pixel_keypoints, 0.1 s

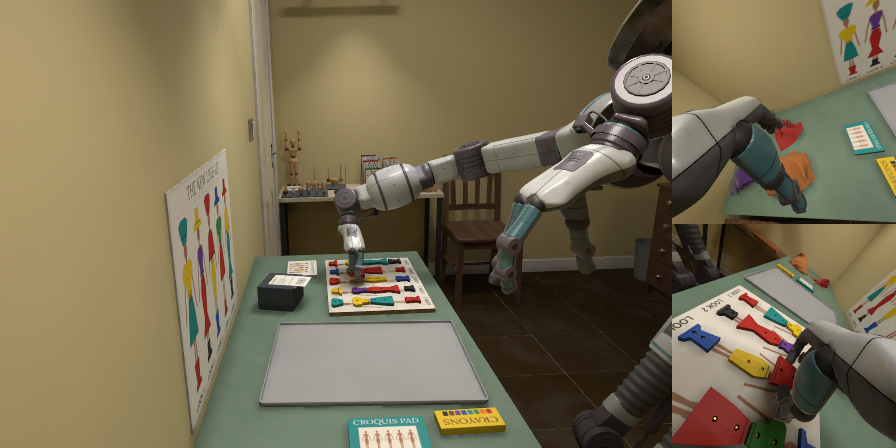R 67 170 1675, 2 98 22, 2 22 -98, 25, tips 24 27 133, 25 90 135, 9 55 79. L 281 59 680, 0 97 25, 93 -9 35, 119, tips 22 14 152, 30 -130 154, 6 -130 154. Base. Camera 645, -2 -96 -26

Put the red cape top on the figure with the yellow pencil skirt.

R519526501519576497520580506t500505499i501495499m500500500 L717431500 B500500500
